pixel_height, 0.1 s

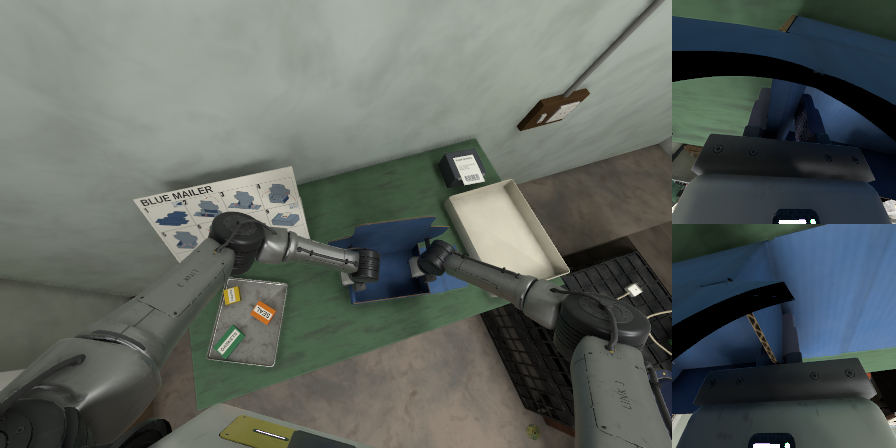R 272 865 172, -1 100 -1, 99 1 13, 2. L 51 848 143, -15 99 -2, 98 15 13, 32. Base. Head 13 69. Camera 884, 0 93 36, 100 0 0

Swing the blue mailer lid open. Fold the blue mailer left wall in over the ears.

R417270017501500499498 L346279028498500511485 B500500500
